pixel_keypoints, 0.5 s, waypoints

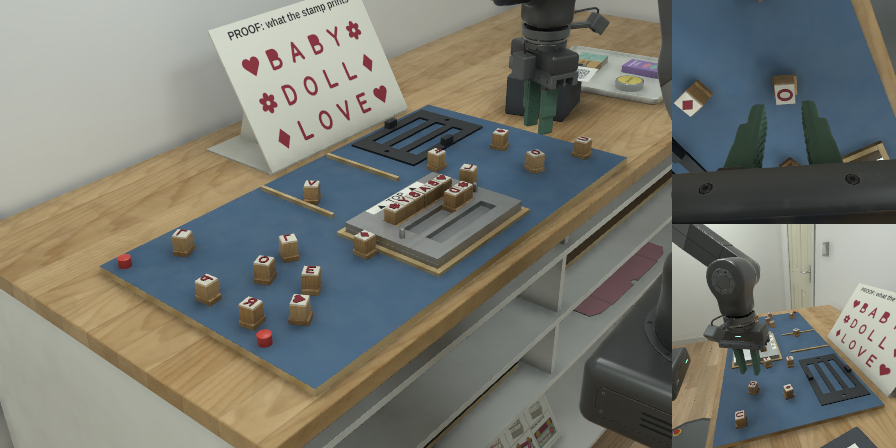R 312 -158 1311, 4 88 48, 38 43 -82, 28. Camera 604, -4 -87 -48

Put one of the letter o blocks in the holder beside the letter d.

R703285521689387519706403520
